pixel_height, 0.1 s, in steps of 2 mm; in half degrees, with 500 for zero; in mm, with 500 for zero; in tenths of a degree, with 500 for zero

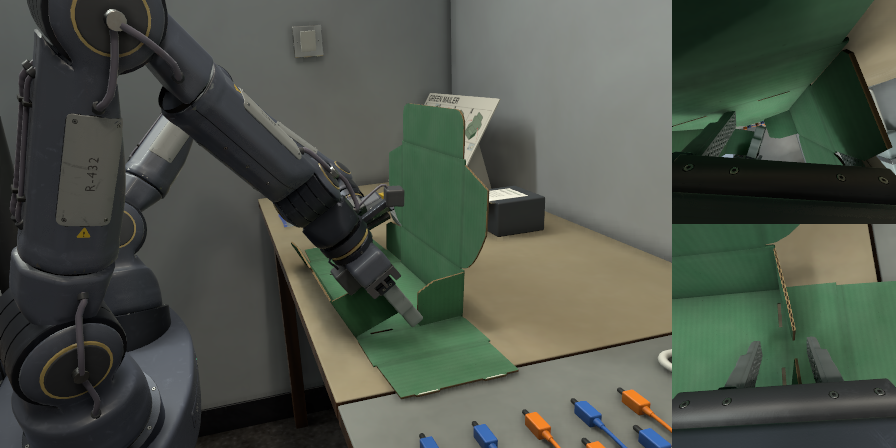R 70 337 678, 54 83 15, 26 0 -97, 50. L 62 336 919, 40 44 -80, 90 -37 24, 106. Base. Camera 1173, -2 29 96, 100 8 0

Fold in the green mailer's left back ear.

R412309415 L383253414502499498501 B500500500
